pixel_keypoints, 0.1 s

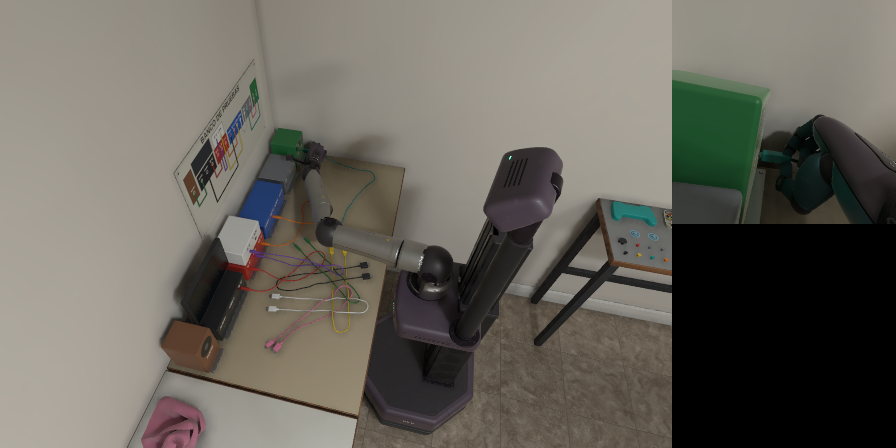R -115 -319 1798, -24 -7 97, 42 -91 4, 0, tips 16 42 105, 20 51 107, 7 45 63, -10 43 56, -22 42 51. Base. Camera 1220, 0 -63 -78

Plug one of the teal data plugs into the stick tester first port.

R476389499470395500472389499t503510494i502489493m500500500r500500500l500500500 B500500500
